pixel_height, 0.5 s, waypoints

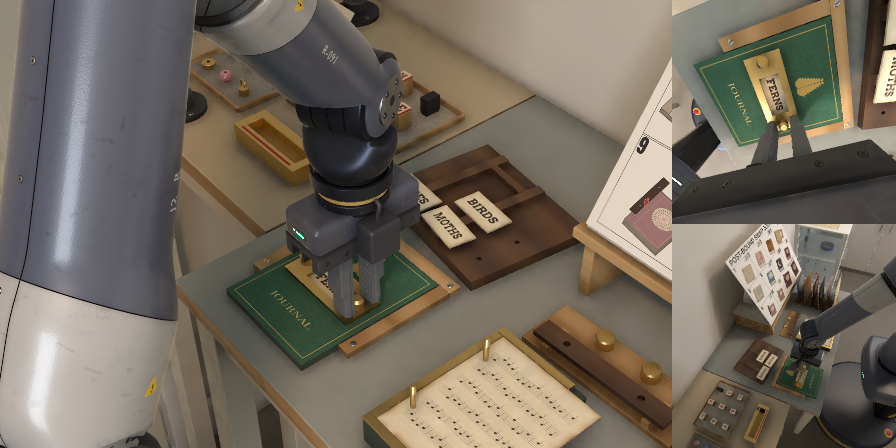R -10 658 661, 0 100 0, 80 0 60, 19. Camera 686, -3 65 76, 100 4 0

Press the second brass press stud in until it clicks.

R356288035500502500501
